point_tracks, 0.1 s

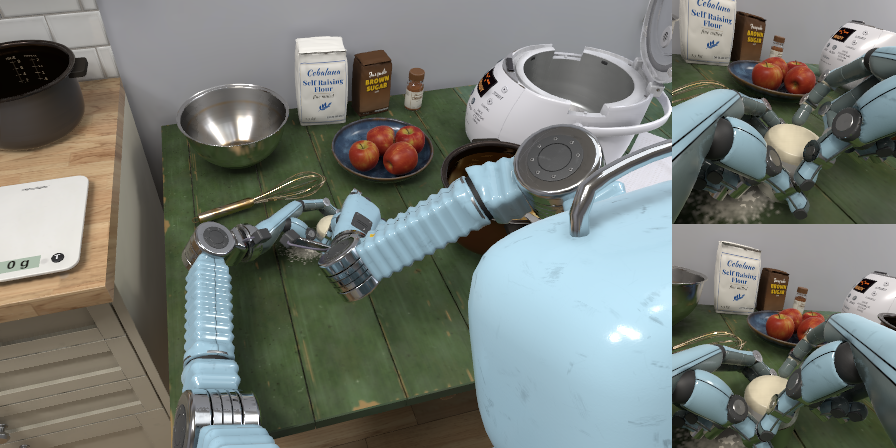R 1 5 936, -38 39 84, 41 -74 53, 29, tips 18 52 128, 17 126 128, 7 69 78, -9 61 69, -21 60 61. L -11 29 967, 76 58 29, -27 69 -67, 63, tips 16 -51 128, 25 -130 128, 6 -130 127, -10 -64 57, -21 -62 51. Camera 735, 1 -70 -71
0: (363.7, 197.7, 0.835)
1: (329.8, 235.8, 0.923)
2: (340.7, 215.8, 0.949)
3: (0.018, 0.052, 0.128)
4: (0.017, 0.126, 0.128)
5: (0.007, 0.069, 0.078)
6: (-0.009, 0.061, 0.069)
7: (-0.021, 0.060, 0.061)
10: (278.5, 201.0, 0.932)
11: (322.9, 254.5, 0.939)
12: (335.0, 223.4, 0.995)
13: (0.016, -0.051, 0.128)
14: (0.025, -0.130, 0.128)
15: (0.006, -0.130, 0.127)
16: (-0.010, -0.064, 0.057)
17: (-0.021, -0.062, 0.051)

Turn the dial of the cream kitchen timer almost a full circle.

0: (363.5, 196.6, 0.835)
1: (329.2, 236.7, 0.921)
2: (341.0, 214.5, 0.950)
3: (0.016, 0.048, 0.128)
4: (0.016, 0.131, 0.128)
5: (0.007, 0.069, 0.080)
6: (-0.009, 0.062, 0.071)
7: (-0.020, 0.061, 0.063)
10: (278.6, 201.1, 0.933)
11: (324.0, 251.6, 0.944)
12: (333.9, 226.3, 0.990)
13: (0.017, -0.061, 0.128)
14: (0.025, -0.120, 0.128)
15: (0.007, -0.120, 0.126)
16: (-0.010, -0.065, 0.057)
17: (-0.021, -0.062, 0.050)
